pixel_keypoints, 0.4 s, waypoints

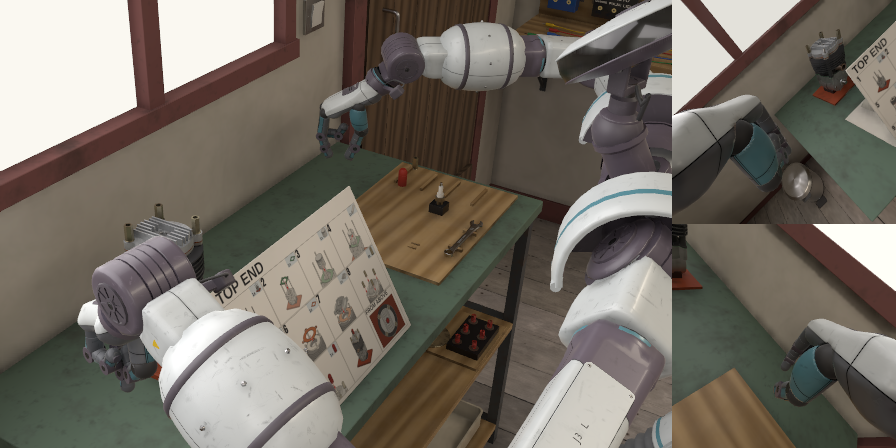R 7 -161 1940, -7 86 51, -99 -13 8, 11, tips 22 36 153, 23 81 155, 8 55 93. L -268 201 1114, -3 86 51, 67 40 -63, 0, tips 29 -55 100, 26 -61 154, 8 -55 93. Base. Camera 1038, 3 -86 -51

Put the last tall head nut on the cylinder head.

R543314564546386561530383563t500500500i500501500m500500500 L281620500294740500285728500t500500500i500501500m500500500 B500500500
